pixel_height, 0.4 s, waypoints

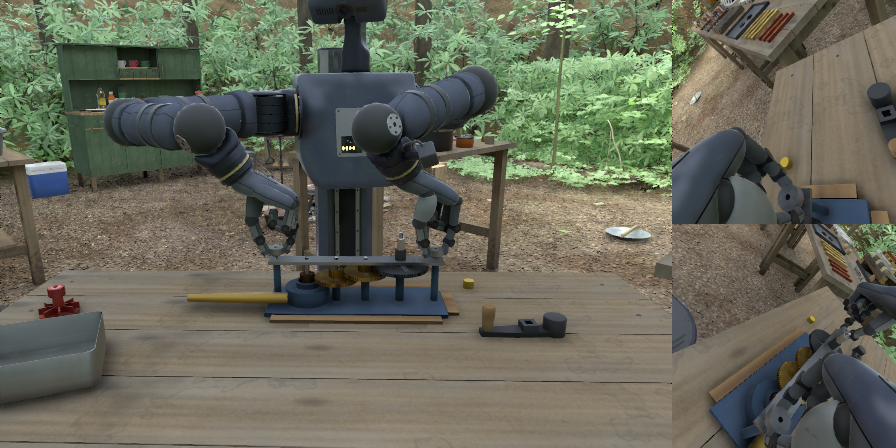R -101 259 783, 0 100 0, 96 0 29, 9, tips 15 31 124, 15 64 125, 7 45 62, -10 42 56, -22 41 51. L 159 261 774, 1 100 1, -90 1 -44, 9, tips 15 -29 124, 16 -62 126, 7 -45 63, -10 -43 56, -22 -42 51. Base. Camera 360, 0 27 96, 100 1 0

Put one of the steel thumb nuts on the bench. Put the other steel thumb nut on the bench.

R275245101501459500491t501514496i502486495m500500500r500500500l501499501 L435246101499460500491t501484495i503517494m500500500r500501500l500500500 B500500500
